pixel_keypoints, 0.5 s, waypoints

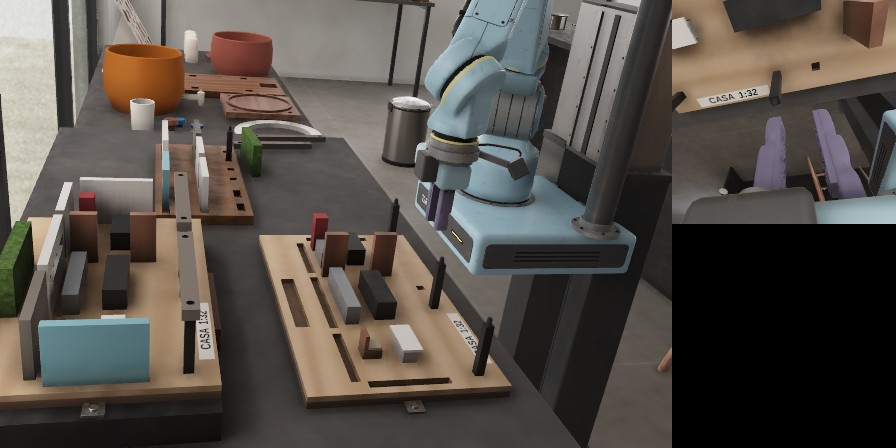R 142 -6 963, -11 91 39, -22 -41 89, 22. Base. Camera 508, 11 -91 -40

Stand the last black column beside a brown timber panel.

R529308643524428640517413635 B500500500
